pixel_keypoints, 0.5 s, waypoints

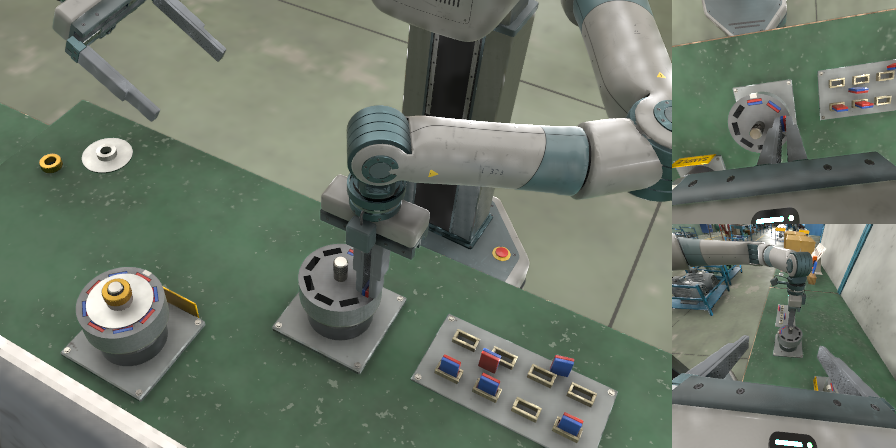R -203 -193 987, 74 66 10, -53 67 -51, 128. L 46 82 1021, -1 66 75, 87 38 -32, 9. Camera 936, 0 -66 -75

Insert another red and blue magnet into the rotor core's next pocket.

R279190500382237500312332500 L535503500547597497518578502
